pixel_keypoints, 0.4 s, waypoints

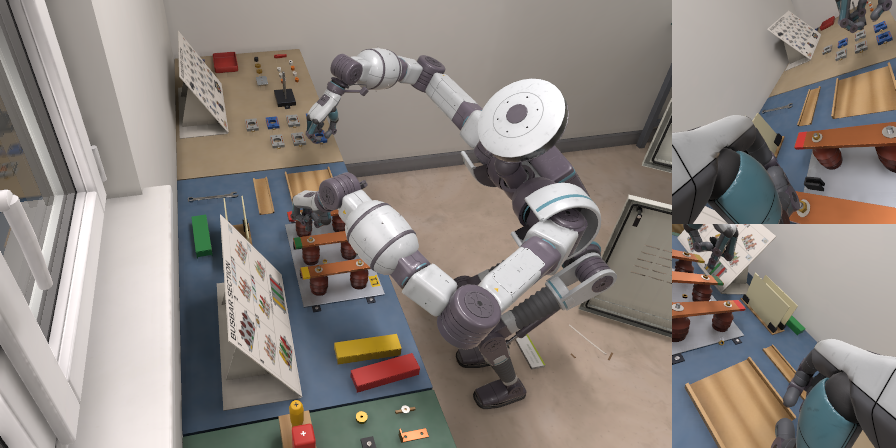R -49 -294 1995, -2 75 66, -80 39 -46, 7, tips 24 39 133, 26 78 136, 8 54 93. L -78 11 1677, -7 73 68, 76 48 -44, 0, tips 36 -55 105, 25 -63 155, 8 -55 94. Base. Camera 1262, 2 -75 -66

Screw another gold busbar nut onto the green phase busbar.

Rt500500500i500500500m500500500 L478464497478510500473505499t497502498i500502498m500500499 B500500500
